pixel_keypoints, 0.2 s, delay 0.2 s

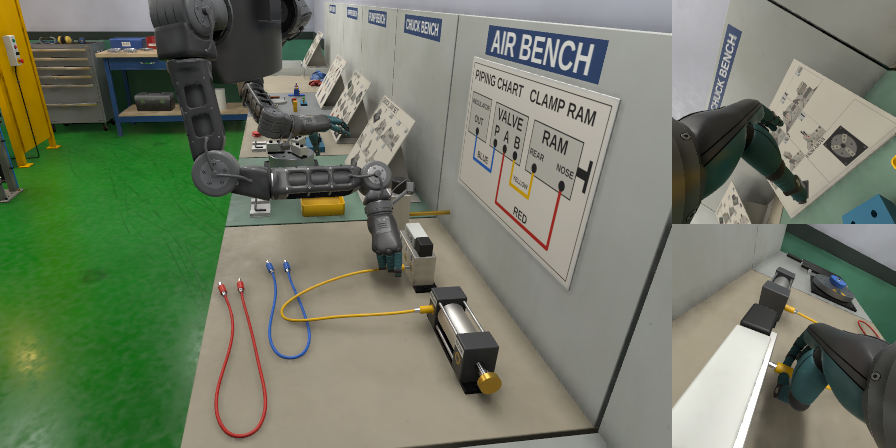R 139 112 1067, 20 88 43, -1 44 -90, 2, tips 18 34 106, 19 57 107, 6 45 63, -10 43 56. L -12 -264 1509, 46 42 78, -83 52 21, 96, tips 15 12 123, 21 -106 124, 4 -106 125, -13 -107 122. Base. Camera 1445, 1 -90 -44

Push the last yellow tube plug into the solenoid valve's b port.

R550502500558569497558573502t504522488i505479484m500500500r500500500 L477345500
